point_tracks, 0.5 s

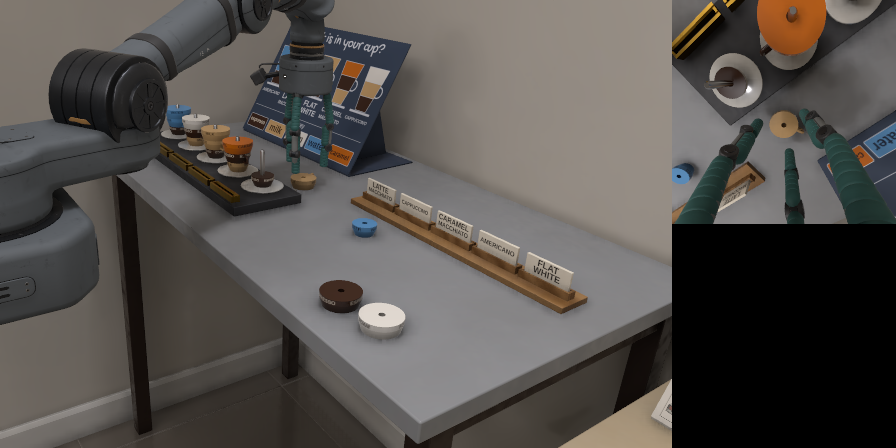R -64 -125 1271, -5 92 40, -67 -33 67, 66. Base. Camera 444, 5 -92 -39
0: (304.3, 98.7, 1.223)
1: (316.6, 165.3, 1.242)
2: (288.7, 153.8, 1.300)
base: (0.000, 0.000, 0.000)

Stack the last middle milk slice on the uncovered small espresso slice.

0: (304.6, 118.8, 1.239)
1: (309.1, 181.0, 1.273)
2: (295.9, 175.1, 1.301)
